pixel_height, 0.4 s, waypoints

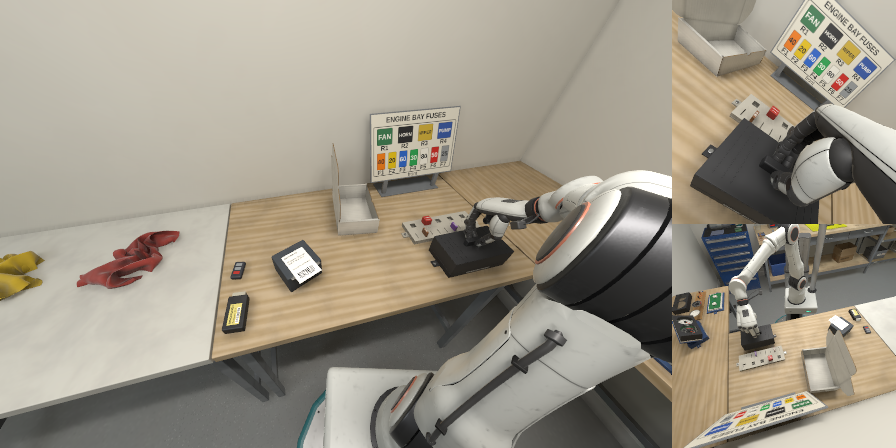R 456 541 493, 1 100 2, -26 -2 97, 9, tips 22 51 176, 33 81 178, 12 81 178, -14 61 80, -31 59 72. Base. Camera 641, 0 69 72, 100 0 0

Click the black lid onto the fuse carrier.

R475238099500500500503t500498500i500501500m500501500r500500499l501500500 B500500500
